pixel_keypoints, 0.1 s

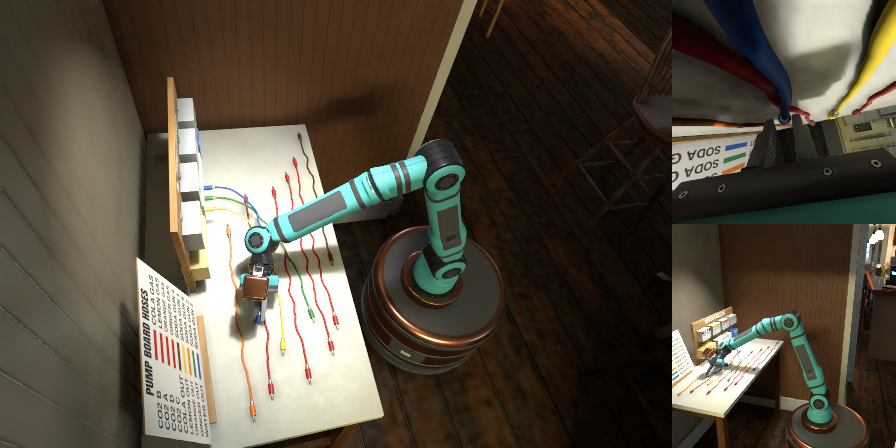R -231 271 1270, -6 100 -3, 99 6 11, 21. Camera 1229, 12 -58 -81

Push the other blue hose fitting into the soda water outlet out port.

R424576502417636504425637502
